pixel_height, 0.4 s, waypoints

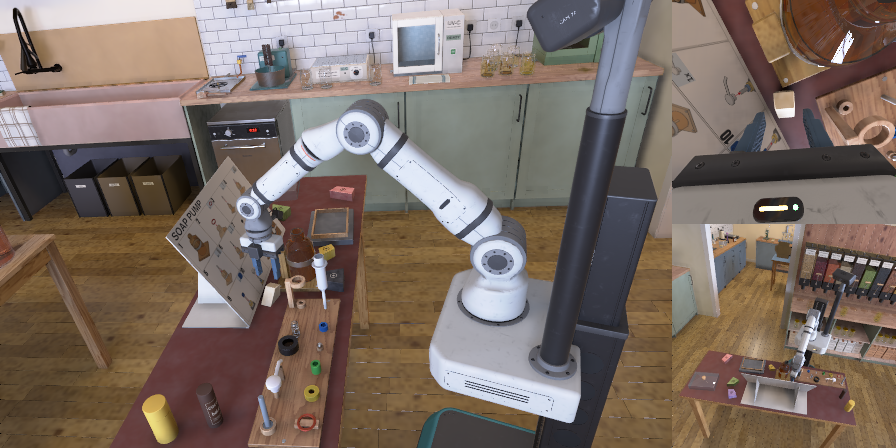R -263 761 1037, 0 100 0, 91 0 -41, 49. Base. Camera 850, -5 51 86, 100 9 0

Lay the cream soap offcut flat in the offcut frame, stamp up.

R270286038
